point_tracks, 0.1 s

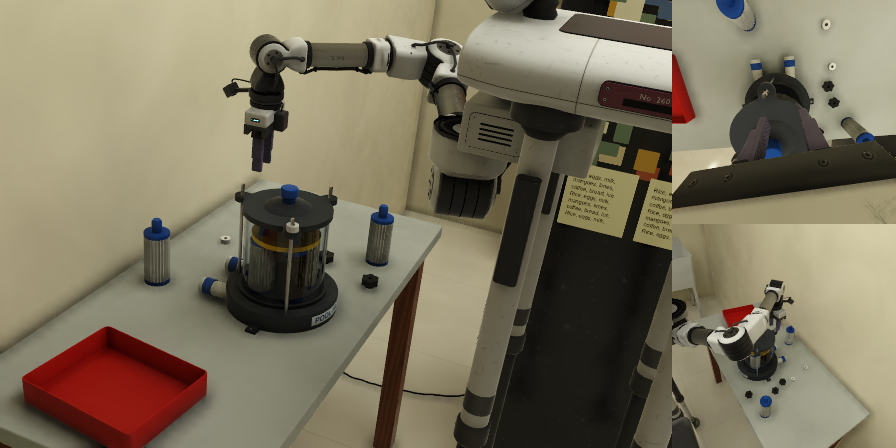R -153 -129 1575, -11 89 45, 26 -41 87, 42. Base. Camera 880, 9 -90 -43
0: (264.6, 104.5, 1.521)
1: (255.4, 165.4, 1.549)
2: (265.7, 155.2, 1.602)
base: (0.000, 0.000, 0.000)

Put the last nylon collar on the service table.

0: (276.4, 114.0, 1.468)
1: (267.1, 177.1, 1.493)
2: (277.4, 166.6, 1.547)
